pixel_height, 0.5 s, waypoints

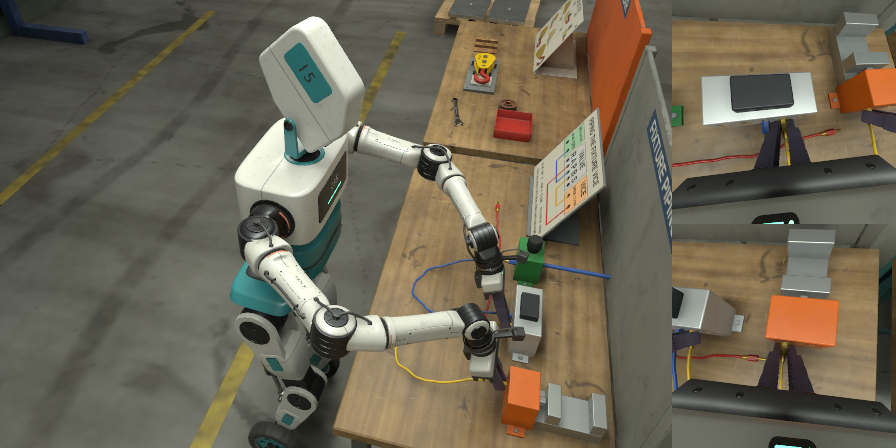R 379 1212 776, 40 92 2, -28 14 -95, 13. L 431 1212 955, 31 90 -31, -27 -23 -94, 13. Base. Camera 1270, -1 67 74, 100 1 0

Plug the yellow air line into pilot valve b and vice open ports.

R499380059500500500515 L505321059500500500515
